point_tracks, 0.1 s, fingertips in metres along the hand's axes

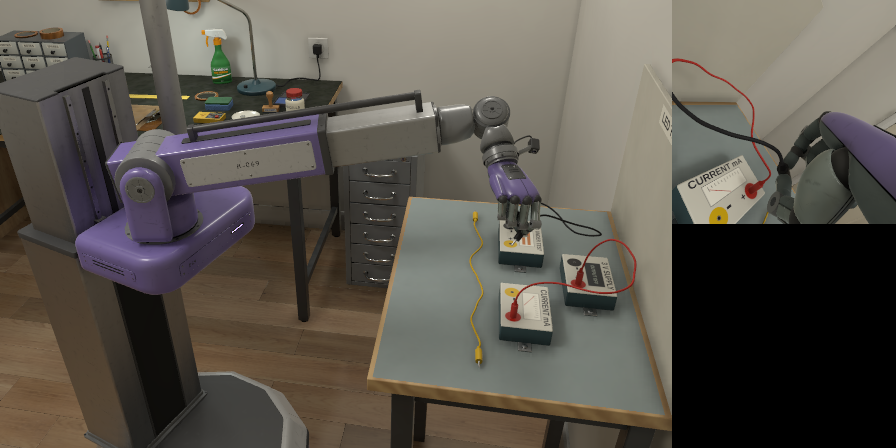R 333 23 1148, 1 96 27, 23 26 -94, 0, tips 17 37 103, 19 58 104, 7 33 70, -8 29 64, -17 31 57. Base. Camera 800, -3 -85 -53
0: (523.7, 170.2, 1.116)
1: (516.4, 234.1, 1.157)
2: (521.9, 237.2, 1.139)
3 thumb: (0.017, 0.037, 0.103)
4 index: (0.019, 0.058, 0.104)
5 middle: (0.007, 0.033, 0.070)
6 ring: (-0.008, 0.029, 0.064)
7 little: (-0.017, 0.031, 0.057)
base: (0.000, 0.000, 0.000)

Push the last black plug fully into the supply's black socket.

0: (535.1, 158.9, 1.127)
1: (538.3, 220.3, 1.174)
2: (542.1, 223.7, 1.155)
3 thumb: (0.019, 0.047, 0.098)
4 index: (0.021, 0.049, 0.099)
6 ring: (-0.008, 0.030, 0.063)
7 little: (-0.016, 0.031, 0.058)
